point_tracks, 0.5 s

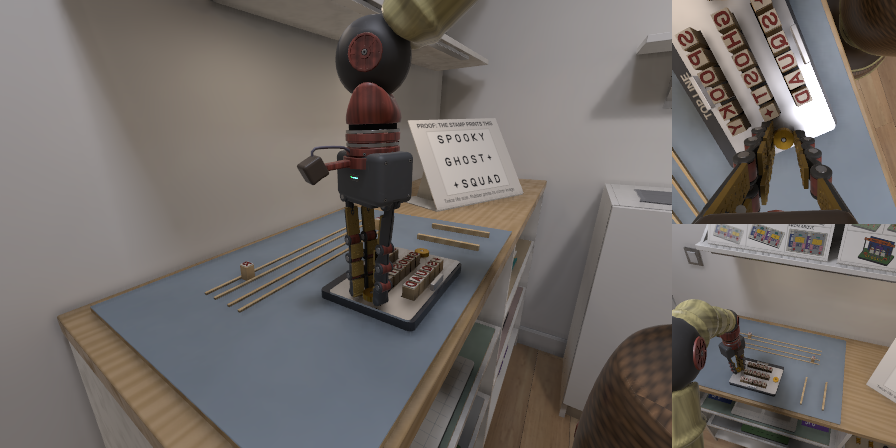R 49 83 425, 3 95 31, 51 25 -82, 23. Camera 261, -3 -95 -31
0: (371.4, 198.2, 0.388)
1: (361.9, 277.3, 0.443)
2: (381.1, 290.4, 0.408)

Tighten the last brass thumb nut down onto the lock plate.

0: (371.1, 198.0, 0.388)
1: (358.8, 275.0, 0.450)
2: (384.4, 292.7, 0.401)
